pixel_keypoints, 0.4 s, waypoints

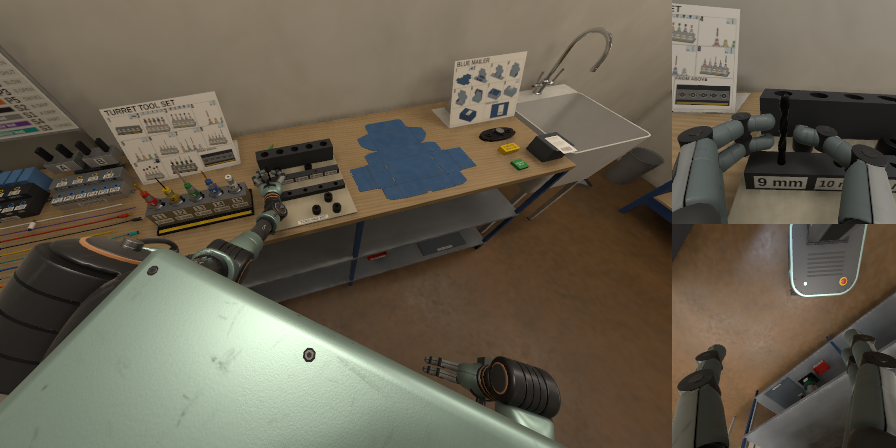R 308 394 567, 0 54 84, -91 -35 23, 126, tips 0 -75 146, 12 74 147, -12 74 147. L -282 -218 932, -27 -78 57, 96 -23 15, 18, tips 0 18 129, 12 -17 130, -12 -17 131. Base. Head 24 57. Camera 737, 0 -55 -84

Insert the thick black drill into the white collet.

R645733500650752500591709500t500500500i500500500m500500500 L435450501435419501426422501t500500500i500500500m500501500 B500500500 E500500
